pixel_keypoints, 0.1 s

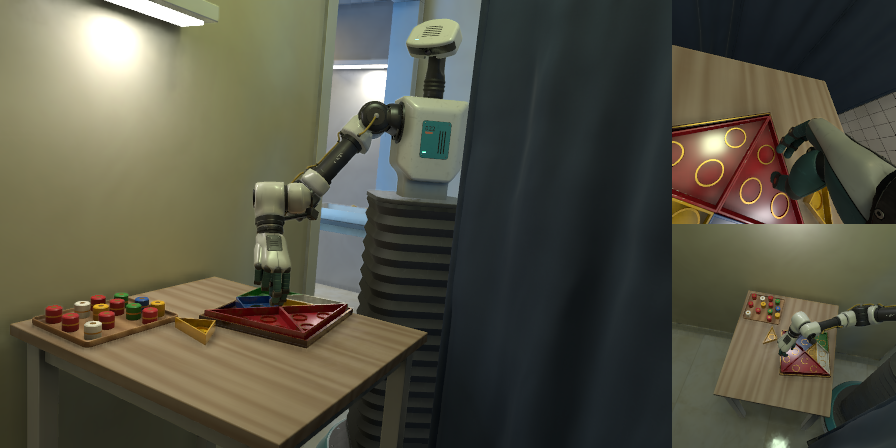R -136 160 1114, -16 94 30, 31 34 -89, 27, tips 15 26 124, 24 68 125, 6 68 125, -10 40 66, -21 39 60. Base. Camera 1206, 9 -99 -14

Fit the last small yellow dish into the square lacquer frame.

R431530491426600489426612492t500500500i500500500m500500500r500500500l500500499 B500500500
